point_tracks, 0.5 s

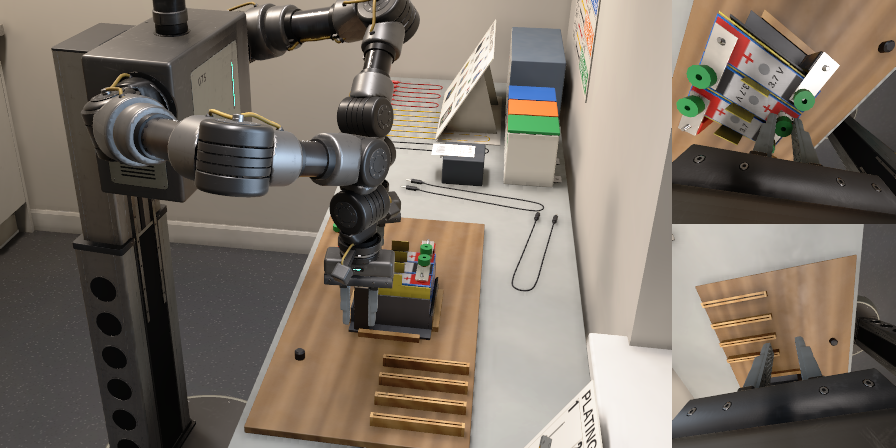R 39 155 1437, 1 88 47, -99 -5 11, 31. L 68 56 1709, 0 88 47, -98 9 -16, 22. Base. Camera 1009, -1 -88 -48
0: (358.6, 253.7, 1.381)
1: (373.4, 316.4, 1.434)
2: (343.0, 314.4, 1.440)
10: (369.8, 197.2, 1.653)
11: (358.6, 252.0, 1.706)
12: (379.2, 249.9, 1.713)
base: (0.000, 0.000, 0.000)

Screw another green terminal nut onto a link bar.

0: (358.4, 253.5, 1.381)
1: (373.2, 316.2, 1.435)
2: (342.8, 314.2, 1.440)
10: (368.3, 196.9, 1.654)
11: (364.5, 248.4, 1.719)
12: (370.3, 252.7, 1.704)
base: (0.000, 0.000, 0.001)
